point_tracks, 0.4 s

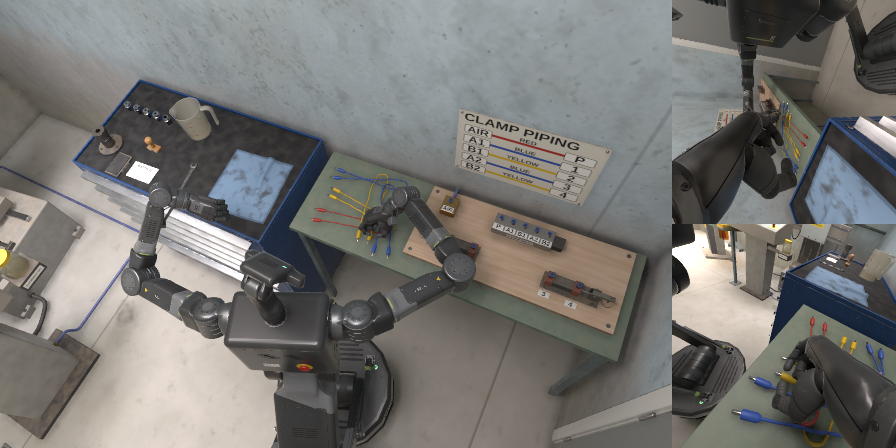R 135 45 1737, 5 74 67, -94 -19 28, 7, tips 17 31 106, 18 63 108, 6 43 74, -10 41 67, -21 39 60. L -383 -46 1672, 51 -9 85, -76 -50 41, 11, tips 17 -28 107, 18 -66 107, 6 -44 75, -10 -40 66, -21 -39 60. Base. Camera 1594, -16 -46 -87
0: (373.0, 210.1, 1.656)
1: (376.6, 236.4, 1.733)
2: (369.2, 234.9, 1.740)
3: (0.017, 0.031, 0.106)
4: (0.018, 0.063, 0.108)
5: (0.006, 0.043, 0.074)
6: (-0.010, 0.041, 0.067)
7: (-0.021, 0.039, 0.060)
10: (197.0, 212.1, 1.570)
11: (220.4, 207.3, 1.679)
12: (226.5, 211.7, 1.666)
13: (0.017, -0.028, 0.107)
14: (0.018, -0.066, 0.107)
15: (0.006, -0.044, 0.075)
16: (-0.010, -0.040, 0.066)
17: (-0.021, -0.039, 0.060)
base: (0.000, 0.000, 0.000)

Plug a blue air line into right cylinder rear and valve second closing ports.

0: (374.7, 216.3, 1.682)
1: (378.3, 241.9, 1.758)
2: (370.9, 240.4, 1.766)
4: (0.018, 0.063, 0.107)
5: (0.006, 0.044, 0.075)
10: (197.0, 212.0, 1.570)
11: (220.3, 207.2, 1.679)
12: (226.6, 211.7, 1.666)
13: (0.017, -0.028, 0.106)
15: (0.006, -0.043, 0.074)
